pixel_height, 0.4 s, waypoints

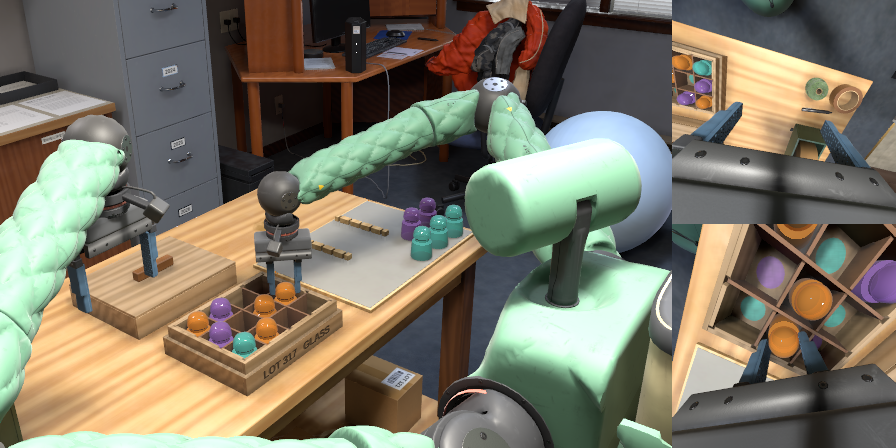R -117 804 1374, 0 100 0, -99 0 -12, 40. L -321 558 965, 0 100 0, -58 0 -81, 110. Base. Camera 883, -1 43 90, 100 2 0

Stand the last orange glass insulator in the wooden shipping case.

R284286078500500500514 L118284326500500500500
